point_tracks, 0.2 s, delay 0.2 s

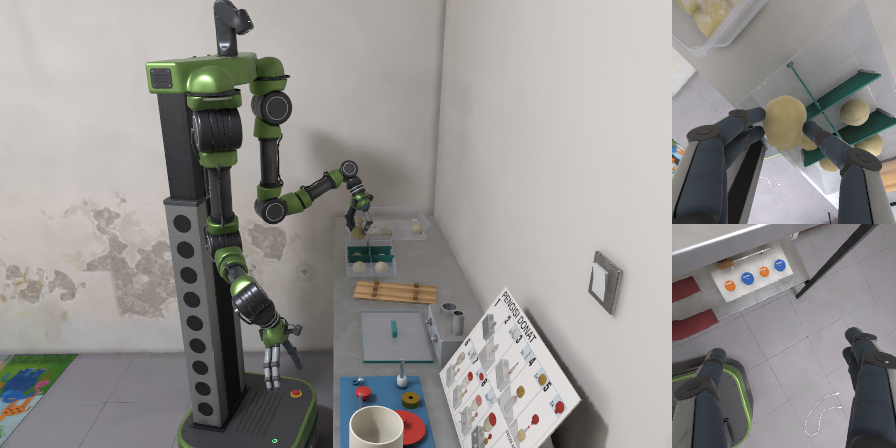R -133 403 1391, 26 97 0, -37 10 -92, 126, tips 0 -75 146, 12 74 147, -12 74 147. L 91 20 2085, -3 93 36, 73 27 -63, 41, tips 0 29 146, 12 -28 147, -12 -29 147. Base. Camera 1672, -1 -93 -36
0: (274.0, 330.1, 1.391)
1: (297.6, 363.8, 1.458)
2: (272.4, 383.8, 1.324)
3: (0.000, -0.075, 0.146)
4: (0.012, 0.074, 0.147)
5: (-0.012, 0.074, 0.147)
10: (359.1, 199.6, 2.042)
11: (363.4, 229.9, 2.066)
12: (352.0, 225.8, 2.104)
13: (0.000, 0.029, 0.146)
14: (0.012, -0.028, 0.147)
15: (-0.012, -0.029, 0.147)
base: (0.000, 0.000, 0.000)

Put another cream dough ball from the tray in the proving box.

0: (274.1, 330.0, 1.392)
1: (297.7, 363.7, 1.459)
2: (272.4, 383.7, 1.324)
10: (359.3, 201.0, 2.045)
11: (363.3, 231.2, 2.070)
12: (352.5, 227.3, 2.106)
13: (0.000, 0.028, 0.145)
14: (0.012, -0.026, 0.147)
15: (-0.012, -0.027, 0.146)
